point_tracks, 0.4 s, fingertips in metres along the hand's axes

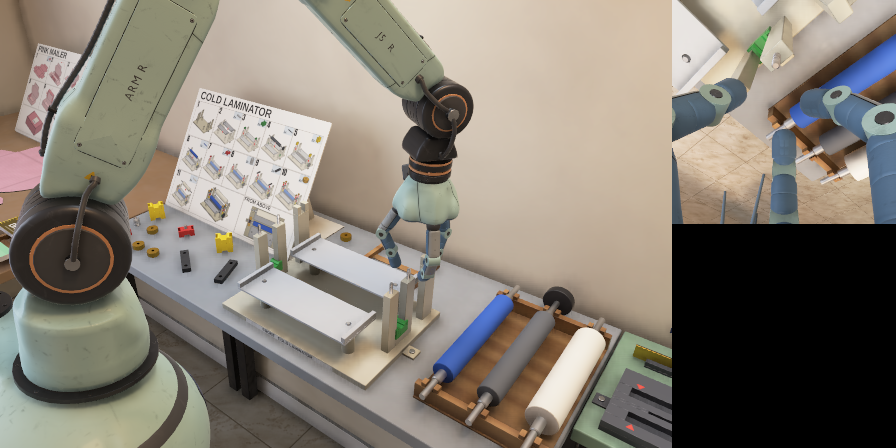R 128 62 851, -2 87 49, 94 18 -29, 36, tips 0 -36 146, 18 11 146, -18 10 147. Base. Camera 644, 0 -87 -49
0: (426.0, 193.1, 0.792)
1: (400.6, 259.8, 0.859)
2: (436.3, 267.1, 0.842)
3 thumb: (0.000, -0.036, 0.146)
4 index: (0.018, 0.011, 0.146)
5 middle: (-0.018, 0.010, 0.147)
base: (0.000, 0.000, 0.000)

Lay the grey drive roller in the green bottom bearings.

0: (456.4, 196.7, 0.786)
1: (430.6, 270.2, 0.837)
2: (463.1, 263.9, 0.853)
3 thumb: (0.000, -0.037, 0.147)
4 index: (0.018, 0.010, 0.146)
